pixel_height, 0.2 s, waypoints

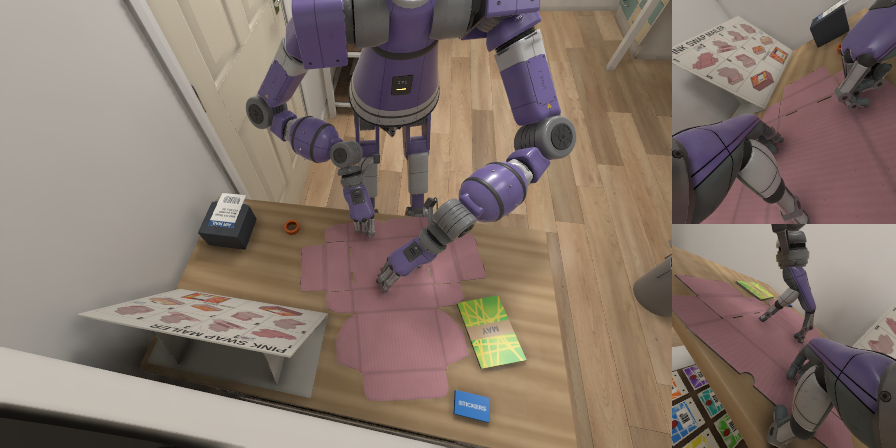R 7 827 497, 4 98 -17, 20 -18 -96, 25, tips 16 18 106, 16 73 108, 6 44 74, -10 40 66. L 87 812 349, -2 100 -4, 91 4 40, 93, tips 14 8 124, 21 -106 124, 3 -94 126, -13 -107 122. Base. Camera 828, -8 84 53, 100 10 0

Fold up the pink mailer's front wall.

R366230000499500500486t501503501i500500500m500500500r500500500 L400273000502501500501t501493502i500500500m501484500 B500500500
